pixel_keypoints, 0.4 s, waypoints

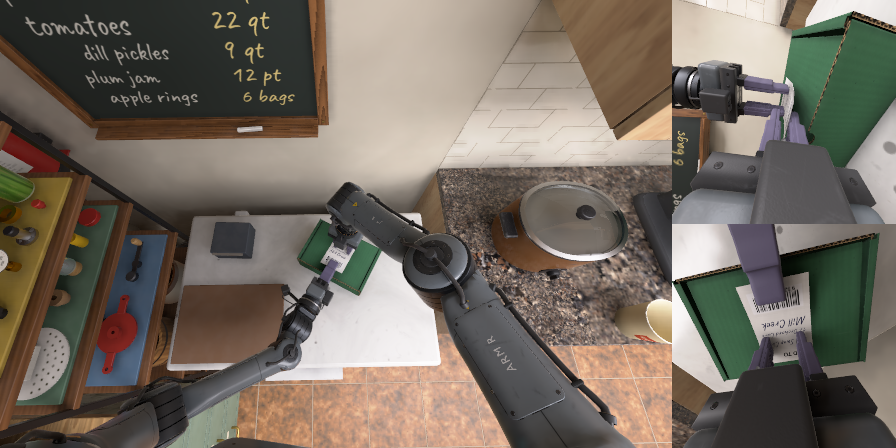R 24 71 908, -6 46 89, -88 -44 17, 35. L -11 130 877, 46 -73 51, -10 53 85, 13. Base. Camera 1828, 0 -36 -93

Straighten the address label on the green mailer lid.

R510509509515540507498527508 L473617492 B500500500
